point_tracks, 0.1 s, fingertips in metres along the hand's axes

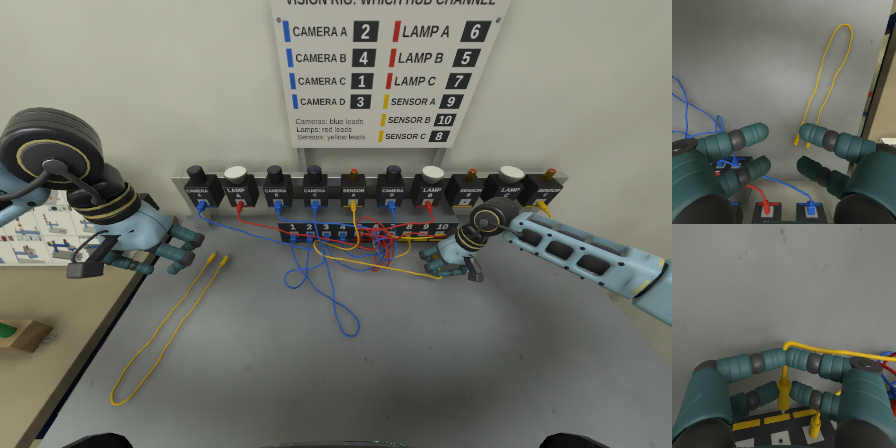R 271 128 612, -21 65 73, -98 -10 -20, 0, tips 19 -4 107, 19 6 107, -19 11 107, -19 -11 107. L -290 73 395, 0 69 73, -100 0 0, 25, tips 19 21 109, 19 -21 109, -19 -20 109, -19 20 109. Base. Head 0 47. Camera 573, 0 -68 -73
0: (461.7, 244.3, 0.525)
1: (437.5, 270.3, 0.614)
2: (431.0, 269.8, 0.610)
3 thumb: (0.019, -0.004, 0.107)
4 index: (0.019, 0.006, 0.107)
5 middle: (-0.019, 0.011, 0.107)
6 ring: (-0.019, -0.011, 0.107)
10: (123.3, 216.2, 0.308)
11: (157.5, 264.4, 0.395)
12: (183.3, 264.4, 0.395)
13 thumb: (0.019, 0.021, 0.109)
14 index: (0.019, -0.021, 0.109)
15 middle: (-0.019, -0.020, 0.109)
16 ring: (-0.019, 0.020, 0.109)
base: (0.000, 0.000, 0.000)
head: (0.000, 0.815)

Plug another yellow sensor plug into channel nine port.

0: (460.3, 242.7, 0.531)
1: (436.5, 268.6, 0.620)
2: (430.0, 268.1, 0.616)
3 thumb: (0.019, 0.006, 0.099)
4 index: (0.019, -0.010, 0.092)
5 middle: (-0.019, -0.005, 0.094)
6 ring: (-0.019, 0.005, 0.093)
10: (123.3, 216.1, 0.308)
11: (157.4, 264.4, 0.395)
12: (183.5, 264.3, 0.395)
14 index: (0.019, -0.022, 0.109)
